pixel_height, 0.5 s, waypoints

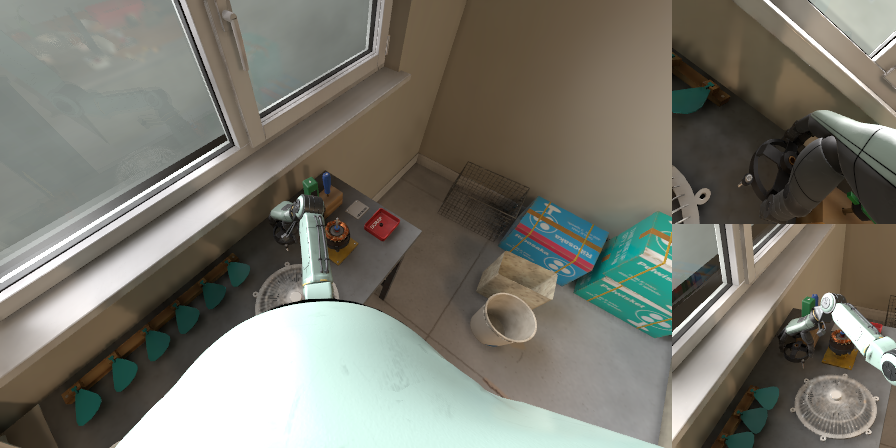R -182 854 546, 0 100 0, -76 -1 66, 93, tips 19 1 149, 31 113 150, 8 113 150, -14 51 68. Base. Head -8 56. Camera 935, 0 83 56, 100 0 0

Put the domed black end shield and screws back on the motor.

R308214190499500500485t501530500i499483501m500486499r500500500 E499500
